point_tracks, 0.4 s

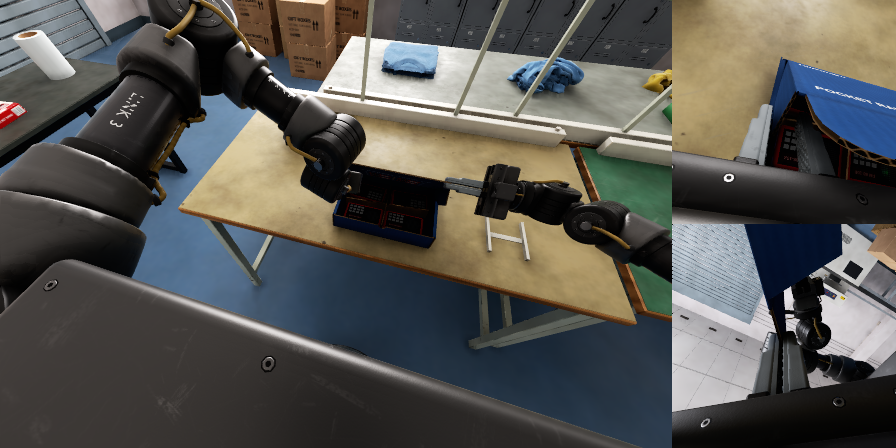R 254 -90 538, -97 -22 12, -20 97 14, 2. L 20 -117 656, 19 -16 97, 97 19 -16, 24. Base. Head 17 56. Camera 624, 0 -56 -83
0: (506.8, 193.6, 0.524)
1: (451.2, 177.5, 0.537)
2: (448.5, 187.3, 0.540)
10: (334.0, 178.5, 0.539)
11: (350.5, 180.8, 0.652)
12: (334.6, 178.1, 0.659)
base: (0.000, 0.000, 0.000)
head: (0.291, 0.978)

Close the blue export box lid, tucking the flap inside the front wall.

0: (506.8, 193.6, 0.525)
1: (451.0, 178.2, 0.538)
2: (448.6, 187.1, 0.540)
10: (328.1, 175.7, 0.512)
11: (346.1, 179.6, 0.626)
12: (329.5, 176.8, 0.632)
